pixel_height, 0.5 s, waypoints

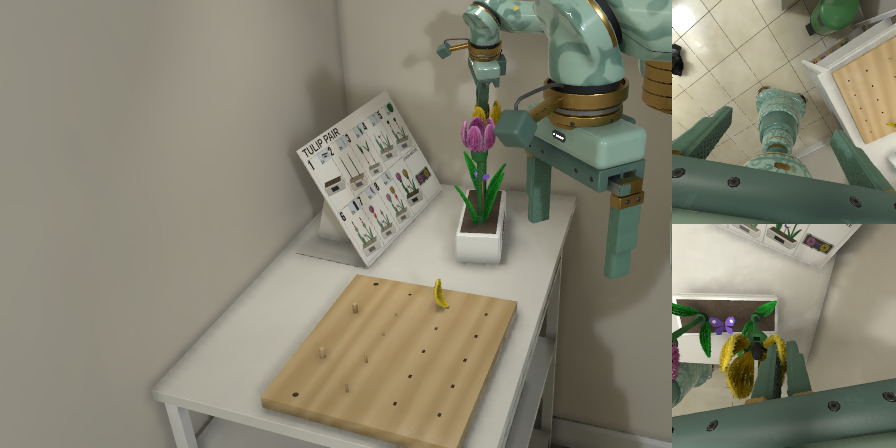R 272 525 1488, 0 98 21, -1 -21 98, 8. L 197 346 587, 0 100 0, -33 0 94, 110. Base. Camera 817, -5 47 88, 100 10 0

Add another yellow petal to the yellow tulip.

R481106289500500500499 L574234471
